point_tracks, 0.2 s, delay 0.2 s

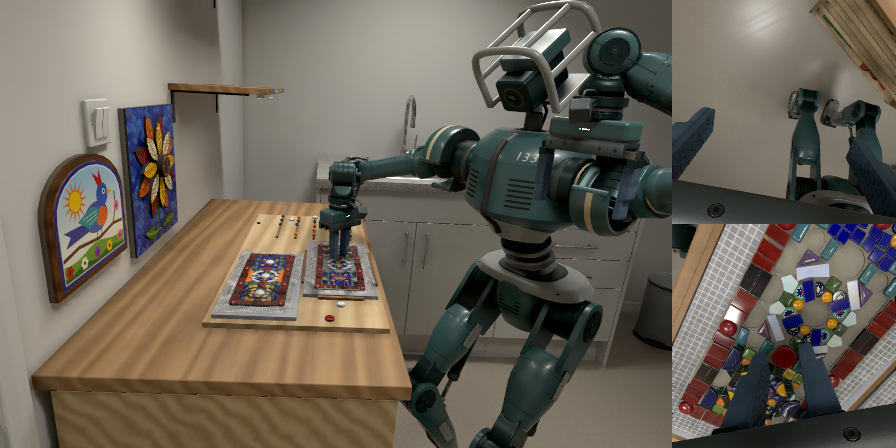R 7 76 1157, -5 96 29, -69 18 -70, 25. L 364 -35 666, -5 95 29, -55 -27 79, 110. Base. Camera 449, 5 -95 -29
0: (340.2, 207.7, 1.123)
1: (343.4, 250.1, 1.173)
2: (331.6, 253.9, 1.142)
10: (594.7, 118.5, 0.631)
11: (537.5, 190.8, 0.717)
12: (622.6, 210.9, 0.614)
base: (0.000, 0.000, 0.000)

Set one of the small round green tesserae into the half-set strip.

0: (338.3, 197.3, 1.130)
1: (342.2, 240.1, 1.180)
2: (329.2, 243.1, 1.151)
